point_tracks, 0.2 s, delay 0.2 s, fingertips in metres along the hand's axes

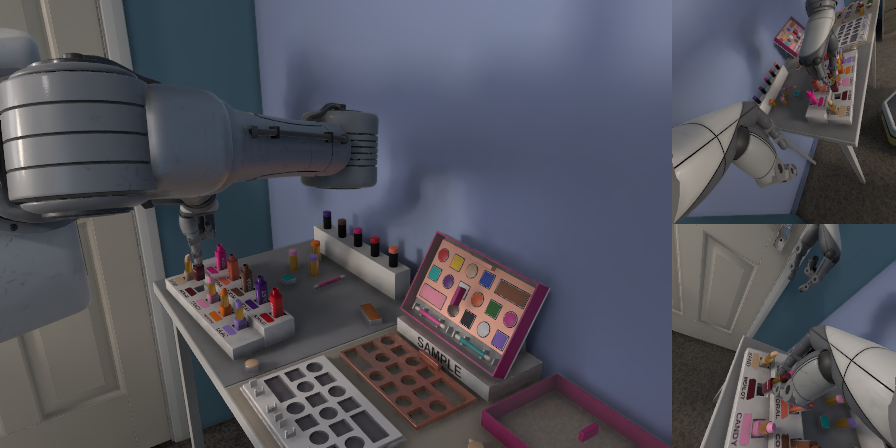R -273 63 1185, 3 92 39, -23 -37 90, 2, tips 16 37 134, 19 61 136, 7 48 68, -11 46 60. L -398 -71 1345, 2 92 39, -98 -6 19, 14, tips 15 -29 135, 17 -73 135, 7 -47 80, -11 -43 71. Camera 614, -3 -92 -39
0: (189.2, 197.7, 1.138)
1: (197.0, 257.0, 1.175)
2: (196.8, 252.4, 1.195)
3 thumb: (0.016, 0.037, 0.134)
4 index: (0.019, 0.061, 0.136)
5 middle: (0.007, 0.048, 0.068)
6 ring: (-0.011, 0.046, 0.060)
10: (149.9, 139.2, 1.298)
11: (150.5, 191.0, 1.349)
12: (164.7, 191.7, 1.342)
13 thumb: (0.015, -0.029, 0.135)
14 index: (0.017, -0.073, 0.135)
15 middle: (0.007, -0.047, 0.080)
16 ring: (-0.011, -0.043, 0.071)

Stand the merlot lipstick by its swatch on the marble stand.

0: (189.5, 203.3, 1.142)
1: (196.8, 261.9, 1.180)
2: (196.6, 257.6, 1.198)
3 thumb: (0.018, 0.053, 0.129)
4 index: (0.020, 0.044, 0.129)
6 ring: (-0.011, 0.045, 0.061)
10: (149.9, 139.2, 1.298)
11: (150.5, 191.0, 1.348)
12: (164.7, 191.7, 1.342)
14 index: (0.016, -0.073, 0.135)
